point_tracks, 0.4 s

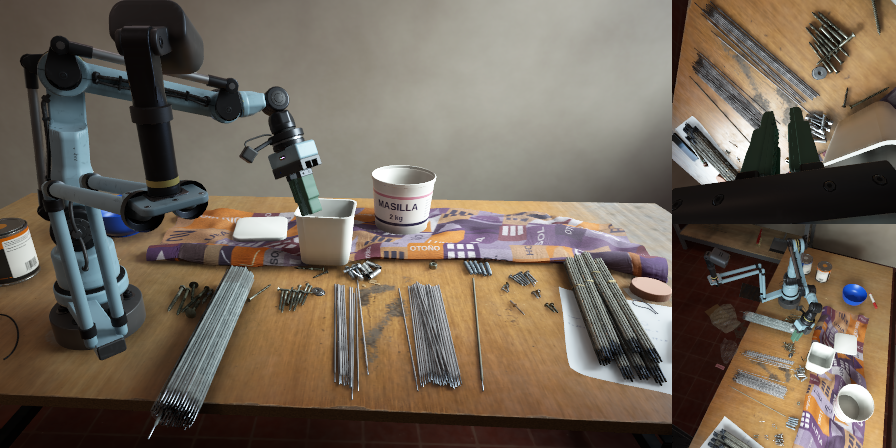R -51 -32 911, 31 94 11, -64 13 75, 14. Camera 532, -1 -91 -41
0: (289.3, 147.9, 0.898)
1: (314.6, 205.3, 0.898)
2: (304.0, 208.0, 0.924)

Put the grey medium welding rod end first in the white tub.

0: (325.4, 176.1, 0.879)
1: (357.5, 231.3, 0.867)
2: (346.0, 236.0, 0.893)
